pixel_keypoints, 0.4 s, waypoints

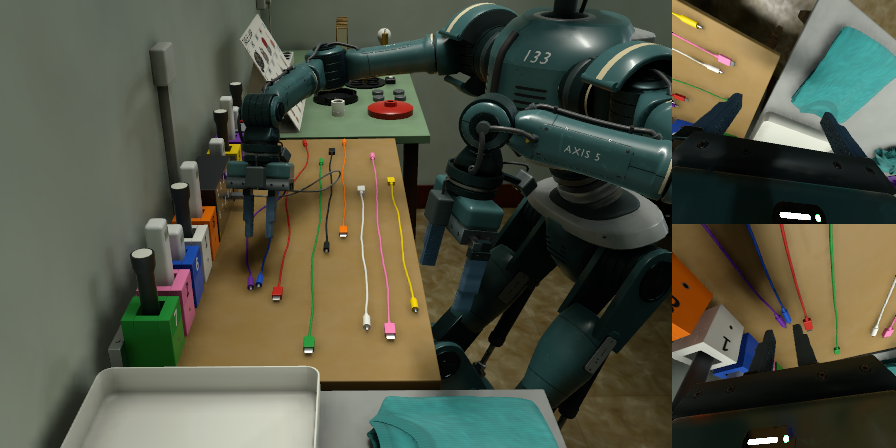R -135 12 1251, -4 99 10, 99 5 -14, 26. L 140 69 908, -19 90 38, 22 42 -88, 110. Base. Camera 638, -2 -90 -43

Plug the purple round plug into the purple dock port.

R406434480398538475425536485 L631450500 B500500500
